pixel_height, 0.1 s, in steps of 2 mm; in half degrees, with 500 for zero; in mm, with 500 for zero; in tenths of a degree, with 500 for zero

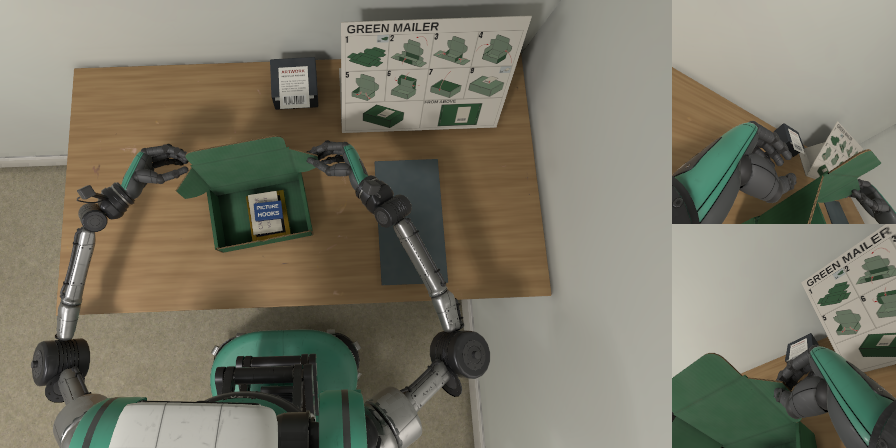R -50 947 323, -94 31 14, 14 0 99, 0, tips 17 43 123, 23 55 125, 5 55 124, -12 54 121, -28 53 109. L -346 949 314, 98 13 13, 14 -7 -99, 18, tips 14 -30 124, 21 -64 126, 4 -63 125, -13 -63 121, -28 -65 109. Base. Camera 1928, 0 98 18, 100 0 0

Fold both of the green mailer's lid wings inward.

R312158491500500500500t504526486i497484493m500491495r501496498l500501500 L174167490499512499507t501504500i500497500m500497500r500495500l500496500 B500500500
